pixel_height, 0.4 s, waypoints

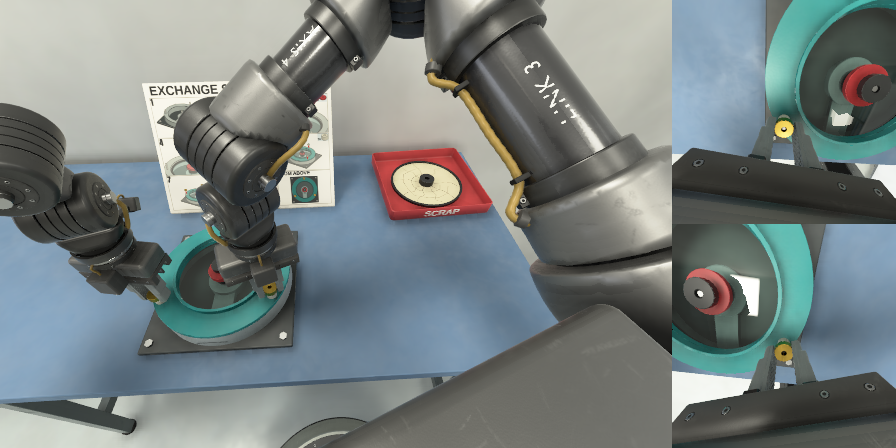R -116 443 251, 0 100 0, 91 0 41, 22. L -315 445 240, 0 100 0, 99 0 -10, 24. Base. Camera 527, 0 74 67, 100 0 0

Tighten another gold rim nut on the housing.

R269286082500500500478 L153292082500602500476
